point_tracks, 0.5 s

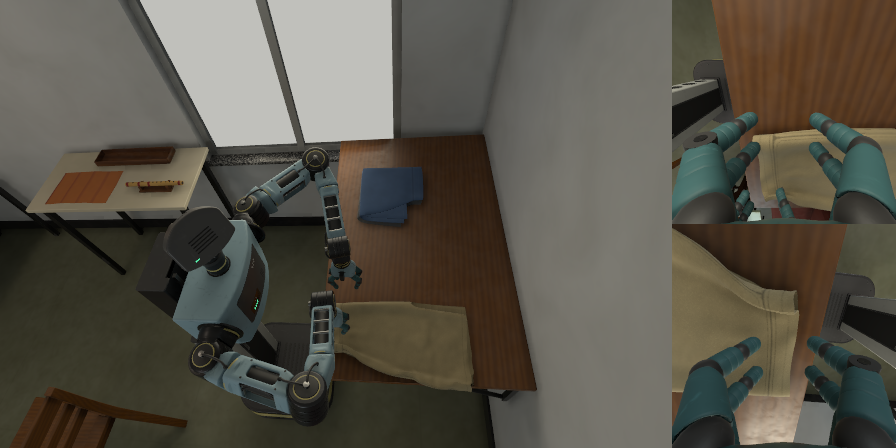R -8 356 1308, 13 56 82, -99 11 9, 47, tips 18 -32 131, 19 32 131, -19 32 131, -19 -32 131. L 37 210 1378, 13 61 78, 99 -1 -16, 53, tips 19 34 131, 19 -35 131, -19 -35 131, -19 37 131. Base. Camera 1326, -13 -57 -81
0: (327.5, 313.7, 1.210)
1: (342.4, 325.5, 1.305)
2: (323.1, 327.2, 1.311)
3: (0.018, -0.032, 0.131)
4: (0.019, 0.032, 0.131)
5: (-0.019, 0.032, 0.131)
6: (-0.019, -0.032, 0.131)
10: (341.5, 263.2, 1.285)
11: (355.3, 280.9, 1.373)
12: (335.4, 280.6, 1.384)
13: (0.019, 0.034, 0.131)
14: (0.019, -0.035, 0.131)
15: (-0.019, -0.035, 0.131)
16: (-0.019, 0.037, 0.131)
base: (0.000, 0.000, 0.000)

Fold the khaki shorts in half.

0: (327.9, 316.3, 1.234)
1: (342.4, 327.8, 1.329)
2: (323.7, 327.1, 1.340)
4: (0.019, 0.031, 0.131)
5: (-0.019, 0.031, 0.131)
10: (332.1, 267.9, 1.305)
11: (344.7, 285.0, 1.394)
12: (328.1, 284.7, 1.404)
13: (0.019, 0.031, 0.131)
14: (0.019, -0.031, 0.131)
15: (-0.019, -0.031, 0.131)
16: (-0.019, 0.031, 0.131)
